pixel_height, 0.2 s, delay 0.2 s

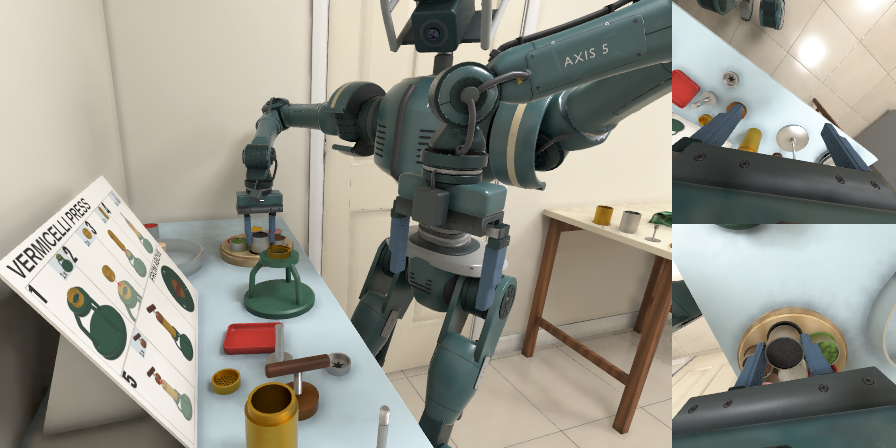R -182 352 948, 0 100 1, -95 0 -32, 47. L 130 202 425, 0 100 0, 68 0 -74, 110. Base. Camera 417, 1 31 95, 100 -4 0

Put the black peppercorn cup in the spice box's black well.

R259243049500500500490
